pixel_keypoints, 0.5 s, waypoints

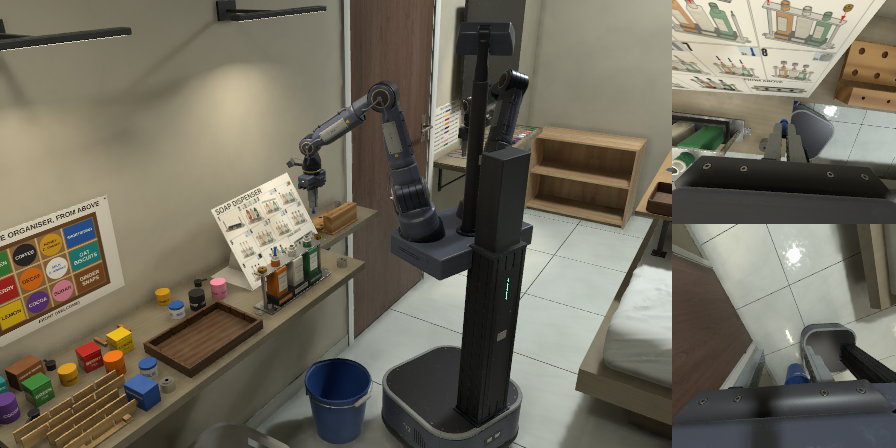R 597 -306 2550, 2 91 41, 59 32 -74, 55. L -83 -73 2081, 3 91 42, 55 -36 76, 6. Base. Camera 982, -2 -91 -41

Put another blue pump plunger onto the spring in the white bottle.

R634358500625394500638400500 L459437399463486400460489403 B500500500
